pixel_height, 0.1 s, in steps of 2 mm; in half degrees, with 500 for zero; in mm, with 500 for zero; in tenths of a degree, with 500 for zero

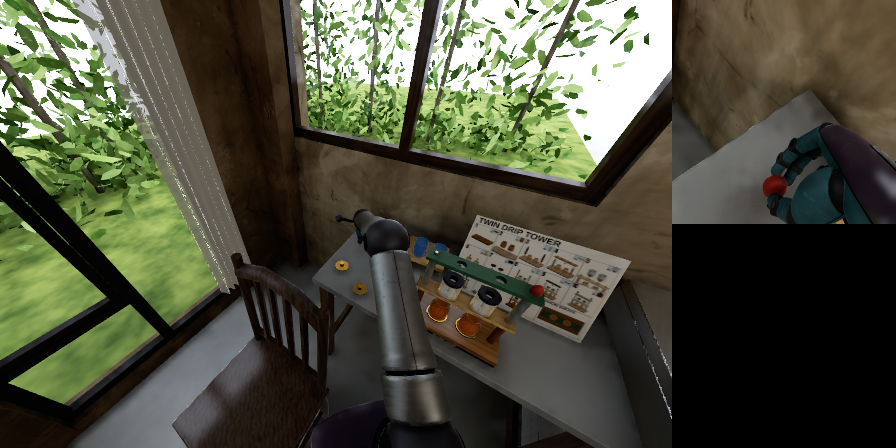R 118 717 792, -1 100 0, 26 0 97, 15, tips 15 31 124, 24 62 126, 6 60 125, -9 40 60, -20 39 54. Base. Camera 1529, 0 62 79, 100 0 0

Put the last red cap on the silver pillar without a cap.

R366235433500507500485t504528489i497483493m500488494r499501497l500500498 B500500500
